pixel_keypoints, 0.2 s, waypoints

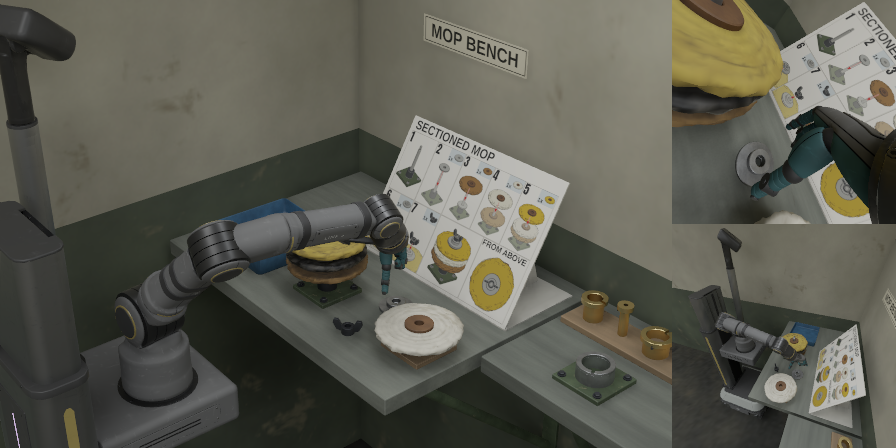R 112 102 2134, 2 88 48, 38 -45 81, 61, tips 13 -11 103, 13 89 104, 5 37 62. Base. Camera 1180, -2 -88 -48

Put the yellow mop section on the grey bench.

R550469486539559495554538484t500516496i500486497m500500501 B500501500
